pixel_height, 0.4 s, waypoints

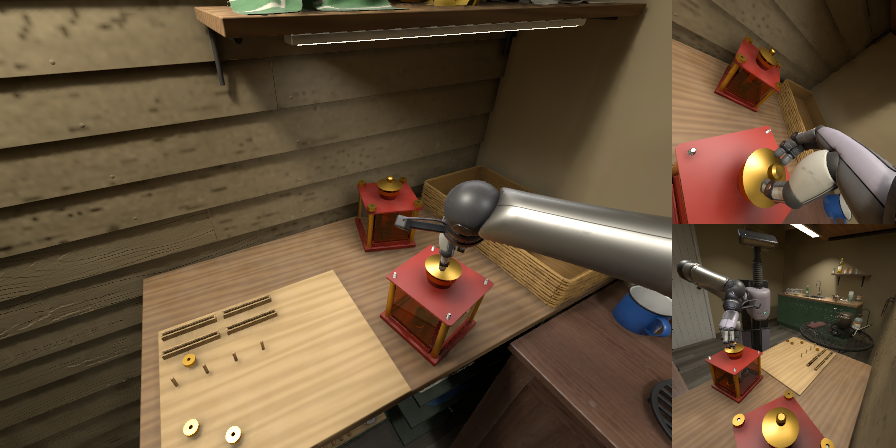R 204 396 409, 0 100 0, 43 0 90, 29, tips 13 18 104, 20 59 105, 6 60 105, -8 34 53. Base. Camera 594, 0 61 79, 100 0 0

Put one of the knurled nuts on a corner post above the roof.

R443248220500496500506t500497500i500504500m500504500r500500502 B500500500
